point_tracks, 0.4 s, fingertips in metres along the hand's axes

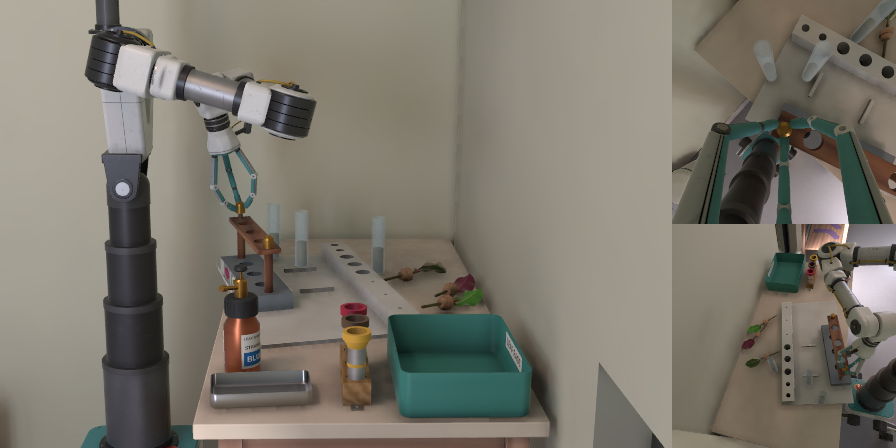R -236 -49 2420, 21 89 41, 24 36 -90, 19, tips 0 -15 199, 14 8 199, -14 9 199. Base. Camera 705, 0 -97 -24
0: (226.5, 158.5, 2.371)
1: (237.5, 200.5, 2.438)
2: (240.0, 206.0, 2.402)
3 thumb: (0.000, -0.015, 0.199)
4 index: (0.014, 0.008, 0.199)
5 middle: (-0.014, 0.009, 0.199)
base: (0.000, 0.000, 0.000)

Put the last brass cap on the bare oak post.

0: (226.5, 161.9, 2.373)
1: (238.0, 204.9, 2.433)
2: (239.5, 208.3, 2.411)
3 thumb: (0.000, -0.008, 0.197)
4 index: (0.004, 0.003, 0.196)
5 middle: (-0.003, 0.002, 0.195)
